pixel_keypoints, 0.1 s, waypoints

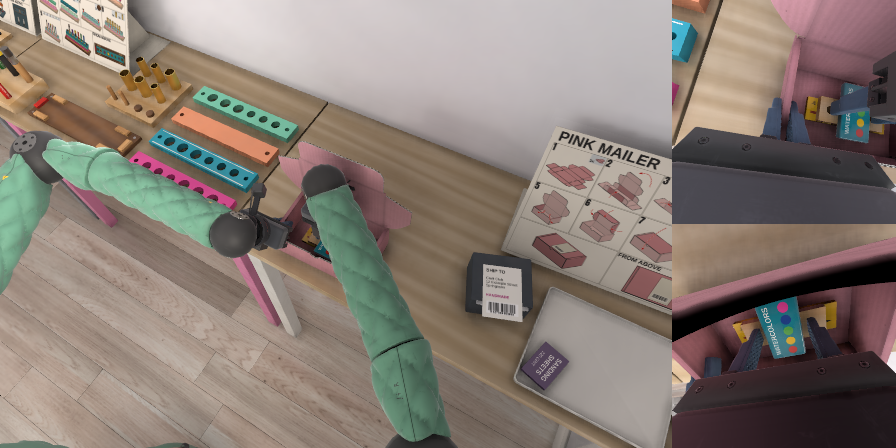R -8 36 1052, 7 51 86, 86 40 -31, 62. L -120 0 1068, 36 -10 93, 87 40 -30, 9. Base. Camera 959, -7 -51 -86

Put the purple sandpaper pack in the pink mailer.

R491472479479503482512527480 L421507502452501503444496501 B500500500
